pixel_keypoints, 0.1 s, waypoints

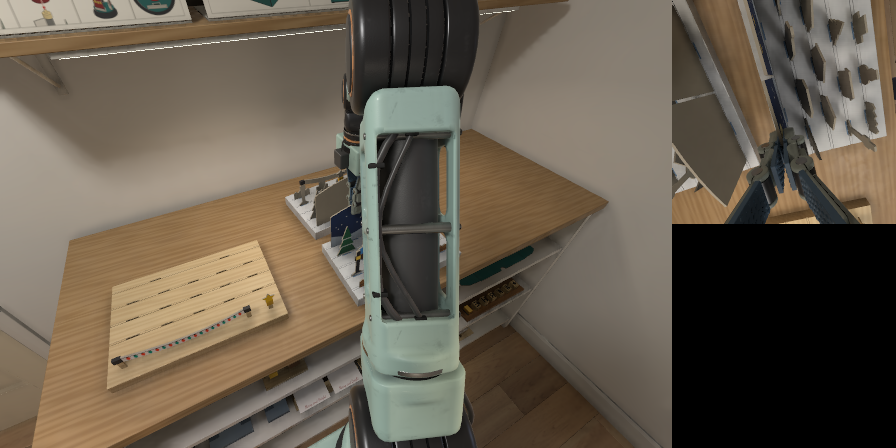R 48 -46 767, 0 74 68, 46 60 -65, 2. Base. Head -27 43. Camera 637, 0 -73 -68

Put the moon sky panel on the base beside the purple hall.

R520411502514466509522479495 B500500500 E501500
